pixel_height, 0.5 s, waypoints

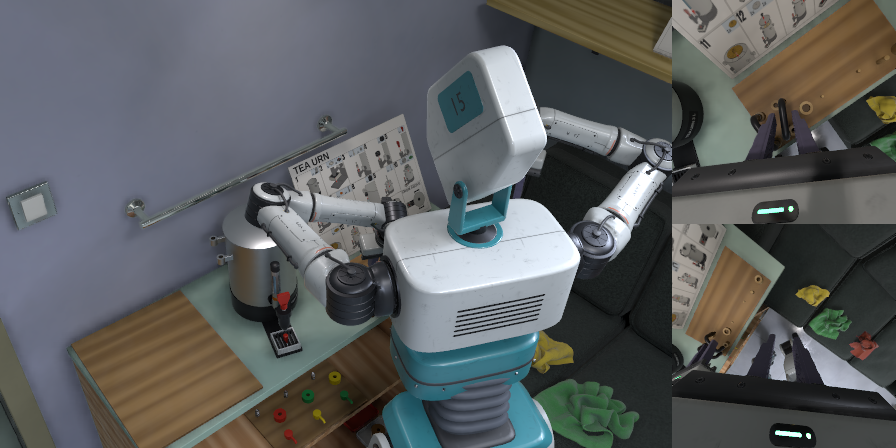R 423 1096 1351, 0 100 0, 92 0 -38, 32. L 129 1300 1328, -7 95 30, 97 0 23, 30. Base. Camera 1384, 1 65 76, 100 -1 0

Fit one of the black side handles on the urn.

L378271082501500500470 B500500500
